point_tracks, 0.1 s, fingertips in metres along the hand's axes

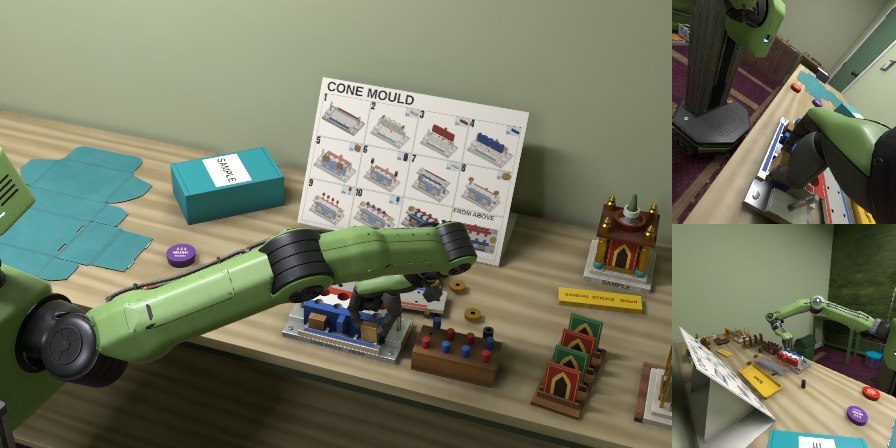R 59 174 1710, -11 81 57, -93 -29 22, 13, tips 15 28 124, 15 67 125, 6 45 63, -10 43 56. Base. Camera 1180, 1 -82 -57
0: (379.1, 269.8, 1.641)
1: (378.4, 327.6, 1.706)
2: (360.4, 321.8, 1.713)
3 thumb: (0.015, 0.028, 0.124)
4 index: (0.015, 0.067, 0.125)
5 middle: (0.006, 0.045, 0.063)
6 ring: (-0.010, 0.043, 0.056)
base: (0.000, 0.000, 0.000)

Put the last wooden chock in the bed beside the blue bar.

0: (379.4, 271.4, 1.642)
1: (375.1, 328.1, 1.709)
2: (363.9, 324.3, 1.713)
3 thumb: (0.015, 0.027, 0.124)
4 index: (0.015, 0.068, 0.125)
6 ring: (-0.010, 0.042, 0.056)
